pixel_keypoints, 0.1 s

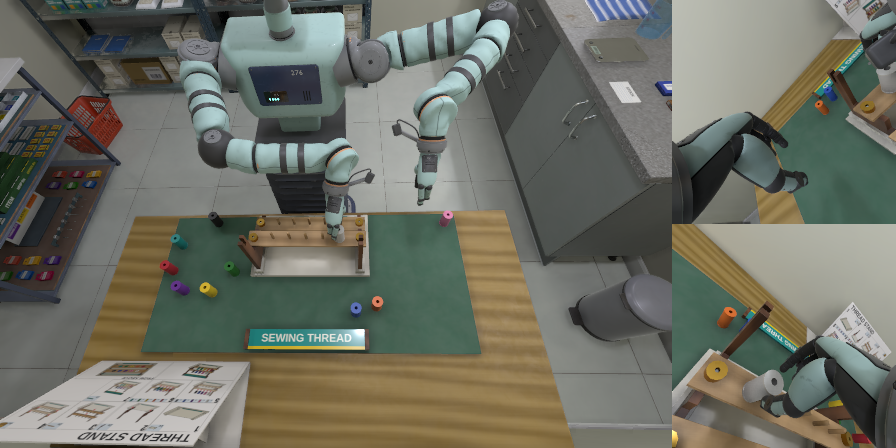R 3 13 827, 5 48 88, -27 85 -45, 24, tips 13 14 104, 13 65 105, 5 36 60. L 209 -77 768, 5 47 88, 1 -88 47, 25, tips 13 -13 105, 13 -66 105, 5 -37 62. Base. Camera 913, -5 -48 -88

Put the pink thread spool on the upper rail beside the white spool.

R489461466495485473490510468t500500500i500500500m500500502 L599410530587442529589468524t500506500i500494500m500500500
